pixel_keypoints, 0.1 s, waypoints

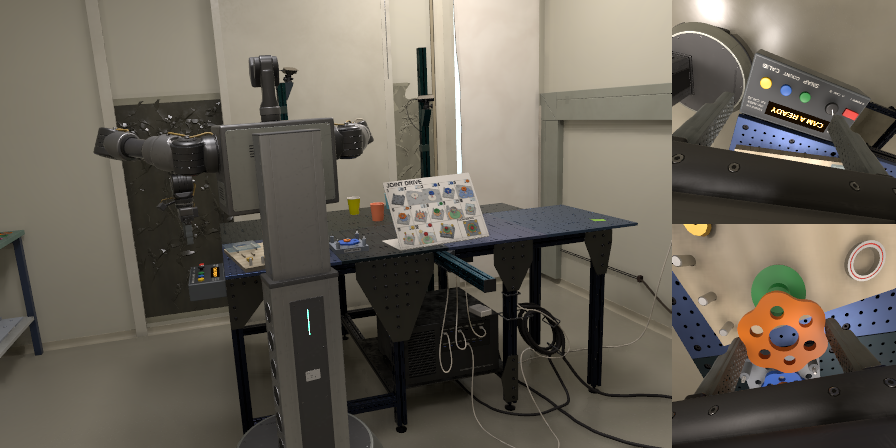R -99 17 2257, 7 98 21, -29 -18 94, 83. L -552 53 2021, 7 98 20, -36 -17 92, 102. Base. Camera 574, -7 -98 -20

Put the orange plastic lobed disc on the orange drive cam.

R494460502499505504494499499 L349473500351515500355524500 B499500500
